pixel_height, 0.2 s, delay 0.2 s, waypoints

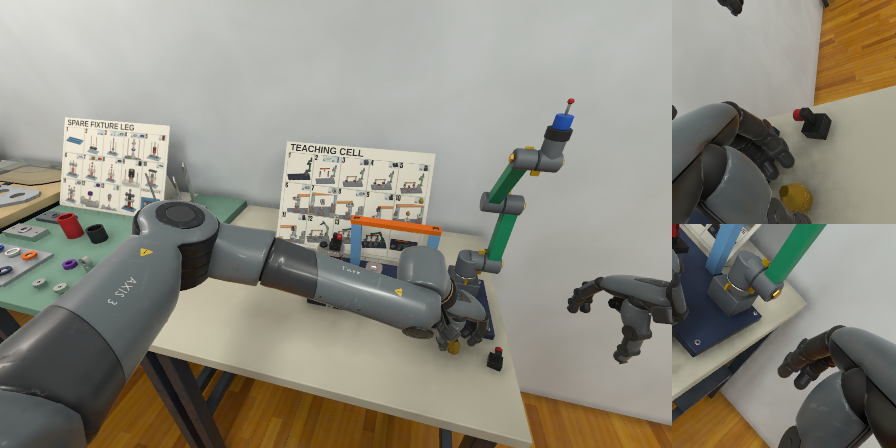R 435 420 327, 0 100 1, -1 -1 100, 78, tips 17 0 123, 28 94 125, 6 94 124, -13 40 66. L 239 523 379, 0 100 0, -95 0 -31, 41, tips 17 -18 124, 26 -76 124, 6 -76 125, -13 -41 67. Base. Head 17 33. Camera 553, 0 55 84, 100 0 0

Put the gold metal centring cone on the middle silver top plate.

R598327133500500500501t500500500i500499500m500500500r500500500 L454344014500502500501t500500500i500500500m500499500r500500500 B500500500 E499501
